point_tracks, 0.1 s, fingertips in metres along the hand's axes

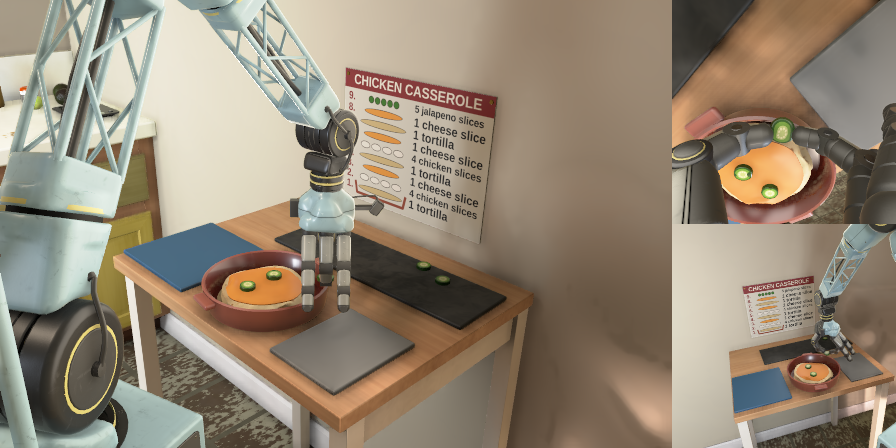R -19 98 1186, -2 93 38, 1 38 -93, 19, tips 0 -24 158, 30 114 166, 0 19 160, -30 114 166. Base. Camera 1496, 2 -92 -40
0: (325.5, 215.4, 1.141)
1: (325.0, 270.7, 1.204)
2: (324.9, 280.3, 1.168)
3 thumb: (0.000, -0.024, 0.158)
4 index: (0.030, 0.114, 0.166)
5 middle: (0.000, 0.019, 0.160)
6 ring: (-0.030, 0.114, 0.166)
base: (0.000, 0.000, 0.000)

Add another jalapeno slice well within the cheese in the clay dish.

0: (295.5, 214.6, 1.140)
1: (296.1, 272.2, 1.195)
2: (295.5, 278.0, 1.172)
3 thumb: (0.000, -0.022, 0.158)
4 index: (0.030, 0.115, 0.165)
5 middle: (0.000, 0.016, 0.159)
6 ring: (-0.030, 0.115, 0.165)
